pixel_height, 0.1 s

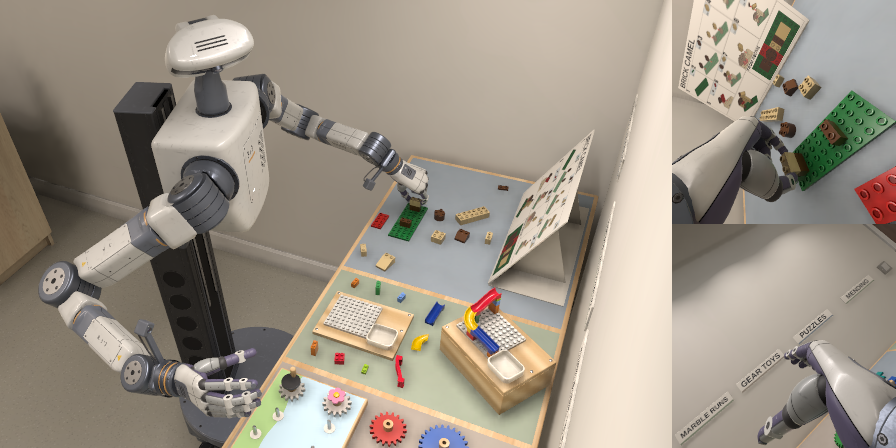R -180 878 665, 97 -9 21, 16 -39 -91, 96, tips 15 -12 123, 21 106 124, 4 106 125, -13 107 122, -28 104 102. L 188 1160 1474, 16 94 31, -90 1 44, 16, tips 14 -25 124, 15 -68 125, 7 -45 62, -10 -42 56, -22 -42 51. Base. Camera 1206, -3 64 76, 100 4 0

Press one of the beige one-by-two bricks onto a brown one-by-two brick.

R249369328 L414199045500500500505t499504500i500496500m500501501r500501501l500500501 B500500500
